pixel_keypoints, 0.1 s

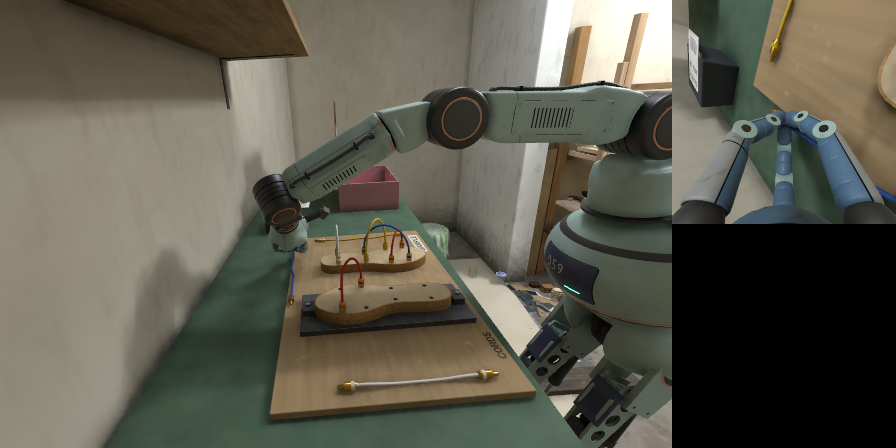R -105 55 844, 2 40 92, -9 92 -39, 3, tips 0 -6 148, 5 6 148, -13 8 148. Base. Camera 393, -5 -93 -36

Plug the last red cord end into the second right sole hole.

R451503500459526498458534502t500514491i481487487m519489489 B500500500
